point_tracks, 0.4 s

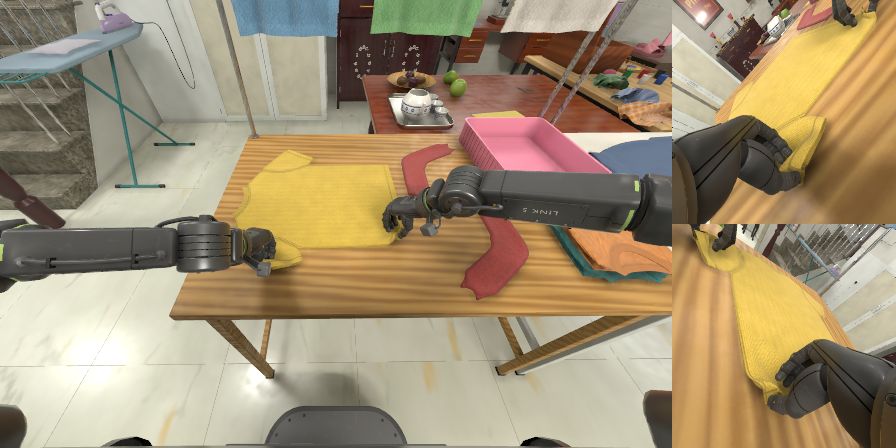R 143 16 597, 0 67 75, -71 -53 47, 18, tips 12 22 105, 18 53 105, 3 53 105, -10 51 102, -23 51 92. L -153 80 540, 0 67 75, -22 73 -65, 19, tips 12 -22 105, 17 -53 105, 3 -52 105, -10 -51 102, -23 -51 92. Base. Head 0 48. Camera 1249, 0 -67 -74
0: (404.2, 192.3, 0.508)
1: (400.3, 234.0, 0.588)
2: (387.3, 225.5, 0.606)
3: (0.012, 0.022, 0.105)
4: (0.018, 0.053, 0.105)
5: (0.003, 0.053, 0.105)
6: (-0.010, 0.051, 0.102)
7: (-0.023, 0.051, 0.092)
10: (251.9, 223.3, 0.450)
11: (262.2, 266.9, 0.527)
12: (269.3, 252.4, 0.552)
13: (0.012, -0.022, 0.105)
14: (0.017, -0.053, 0.105)
15: (0.003, -0.052, 0.105)
16: (-0.010, -0.051, 0.102)
17: (-0.023, -0.051, 0.092)
base: (0.000, 0.000, 0.000)
head: (0.001, 0.839)

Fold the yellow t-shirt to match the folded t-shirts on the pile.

0: (402.2, 192.1, 0.512)
1: (396.1, 231.8, 0.596)
2: (388.3, 226.7, 0.607)
3: (0.012, 0.031, 0.105)
4: (0.018, 0.045, 0.105)
5: (0.003, 0.047, 0.105)
6: (-0.010, 0.041, 0.102)
7: (-0.024, 0.043, 0.092)
10: (253.0, 222.5, 0.455)
11: (264.5, 262.9, 0.537)
12: (268.6, 254.3, 0.552)
13: (0.012, -0.031, 0.105)
14: (0.017, -0.046, 0.105)
15: (0.003, -0.045, 0.105)
16: (-0.010, -0.042, 0.102)
17: (-0.023, -0.043, 0.092)
